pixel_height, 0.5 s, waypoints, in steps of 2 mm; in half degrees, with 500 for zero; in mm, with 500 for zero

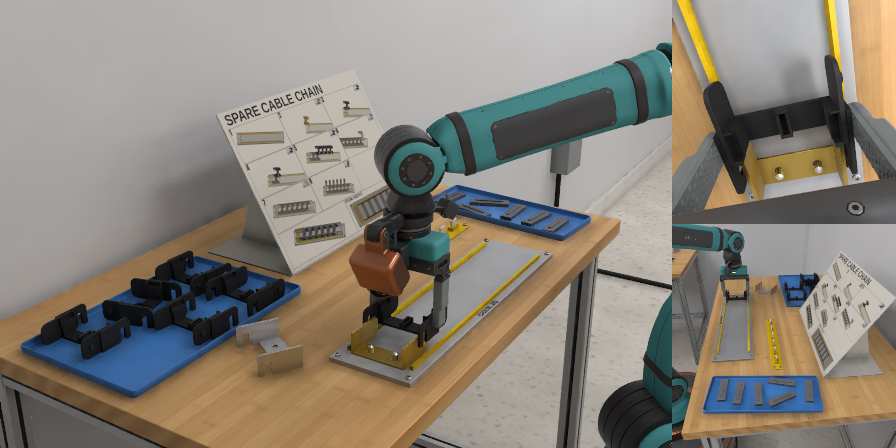R 92 597 1162, 0 100 0, 83 0 -56, 93. Camera 1504, -1 37 93, 100 2 0

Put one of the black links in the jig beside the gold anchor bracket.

R406320443501501500490
